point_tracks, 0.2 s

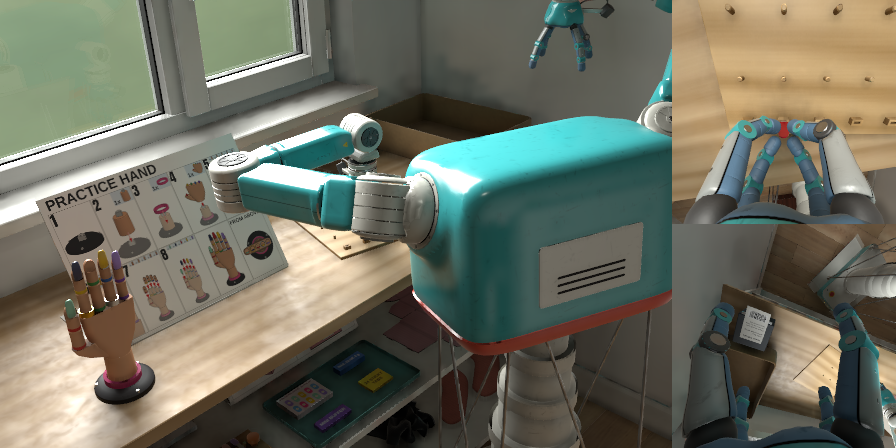R 497 -365 1660, 7 89 46, -93 22 -28, 126, tips 0 -73 123, 72 0 123, 0 72 123, -72 0 123. L 64 5 1618, 7 89 46, 26 -46 85, 15, tips 0 14 123, 14 0 123, 0 -14 123, -14 0 123. Base. Camera 797, -7 -89 -46
0: (564.1, 2.1, 1.606)
1: (587.8, 52.6, 1.681)
2: (531.7, 62.7, 1.640)
3: (0.000, -0.073, 0.123)
4: (0.072, 0.000, 0.123)
5: (0.000, 0.072, 0.123)
6: (-0.072, 0.000, 0.123)
10: (361.9, 174.0, 1.563)
11: (366.4, 221.4, 1.633)
12: (362.7, 228.9, 1.603)
13: (0.000, 0.014, 0.123)
14: (0.014, 0.000, 0.123)
15: (0.000, -0.014, 0.123)
16: (-0.014, 0.000, 0.123)
base: (0.000, 0.000, 0.000)

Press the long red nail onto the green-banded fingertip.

0: (564.2, 2.1, 1.605)
1: (587.9, 52.6, 1.681)
2: (531.7, 62.7, 1.639)
10: (361.8, 174.6, 1.563)
11: (366.4, 222.0, 1.633)
12: (362.6, 229.5, 1.603)
16: (-0.014, 0.000, 0.122)
